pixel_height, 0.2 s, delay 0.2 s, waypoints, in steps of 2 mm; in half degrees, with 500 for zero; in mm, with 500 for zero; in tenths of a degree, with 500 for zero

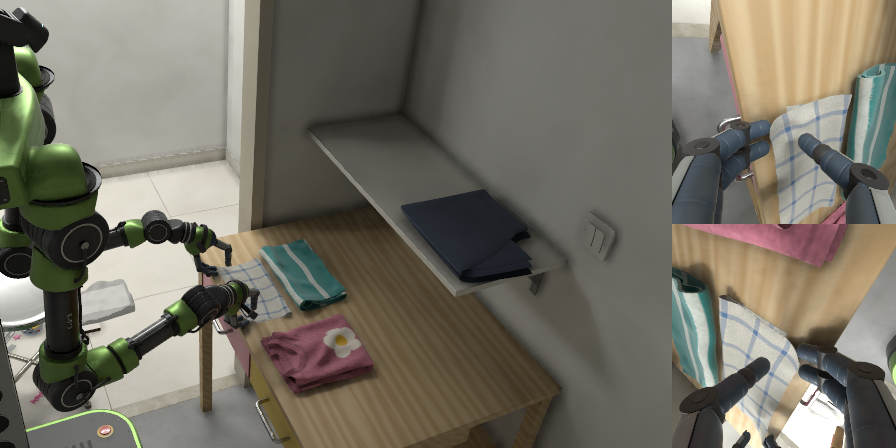R -101 1324 1421, 29 84 45, -54 53 -65, 27, tips 0 -22 146, 12 21 147, -12 21 147. L -198 1323 1607, 49 86 14, 83 -50 25, 27, tips 0 23 146, 12 -21 146, -12 -21 146. Base. Camera 2104, 6 58 81, 99 -10 0

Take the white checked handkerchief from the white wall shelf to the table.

R240312394499500500507t500497500i500504500m500504500 L212265394499501503506t500503500i500498500m500497500 B500500500
